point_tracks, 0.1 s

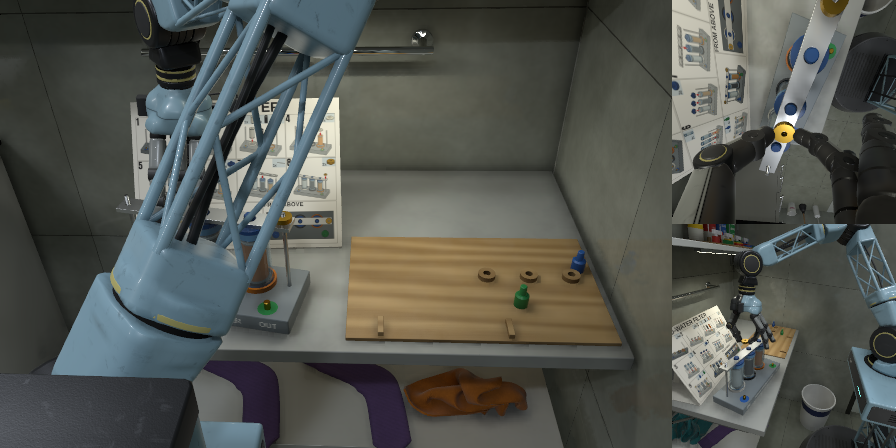R -251 -74 1056, -5 82 57, 3 58 -82, 24, tips 0 -24 175, 30 108 170, 0 22 178, -30 95 176. Base. Camera 780, -3 -81 -58
0: (179.8, 114.6, 0.987)
1: (188.7, 173.1, 1.074)
2: (184.6, 186.4, 1.038)
3: (0.000, -0.024, 0.175)
4: (0.030, 0.108, 0.170)
5: (0.000, 0.022, 0.178)
6: (-0.030, 0.095, 0.176)
base: (0.000, 0.000, 0.000)

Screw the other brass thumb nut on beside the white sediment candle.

0: (146.4, 112.4, 1.000)
1: (154.2, 173.1, 1.079)
2: (155.5, 181.5, 1.056)
3: (0.000, -0.012, 0.171)
5: (0.000, 0.003, 0.171)
base: (0.000, 0.000, 0.001)
